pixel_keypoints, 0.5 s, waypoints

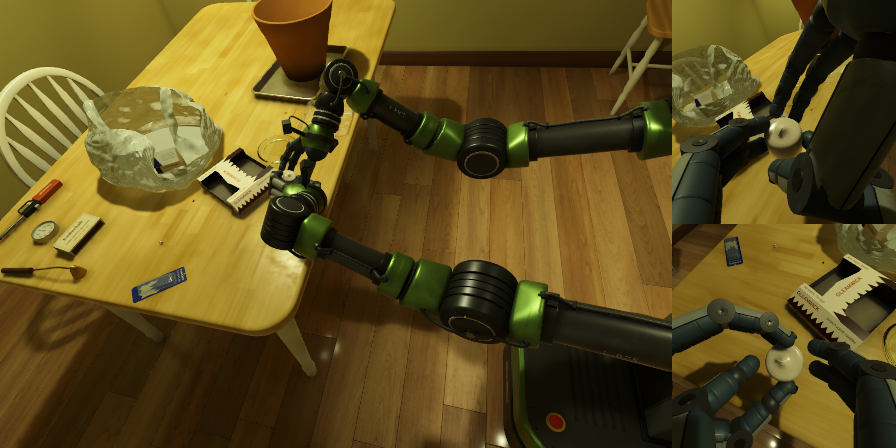R -106 -110 889, -57 60 56, -22 -77 60, 47, tips 0 -32 145, 12 31 147, -12 31 147. L -107 -102 889, -37 -44 82, 92 -2 40, 29, tips 0 24 145, 12 -22 146, -12 -22 146. Camera 1473, -13 -61 -78

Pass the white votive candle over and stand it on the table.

R495341477468417479463384484t500500500i500501500m500500500 L467464498459434495445434502t500489497i500508498m500508498
